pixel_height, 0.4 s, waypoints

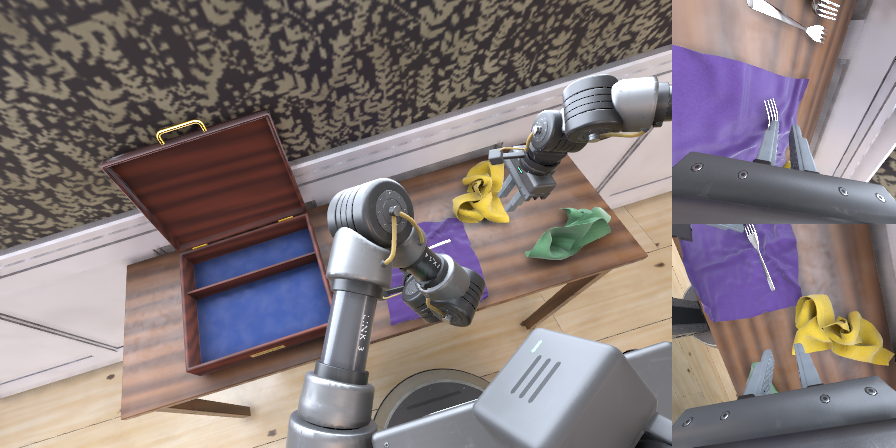R 285 746 457, -20 98 -5, -17 2 99, 30. L 54 839 380, -10 65 75, -9 -76 64, 16. Base. Camera 883, -13 86 49, 99 15 0

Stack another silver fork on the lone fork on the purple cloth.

R506199137 L405253075487500498502
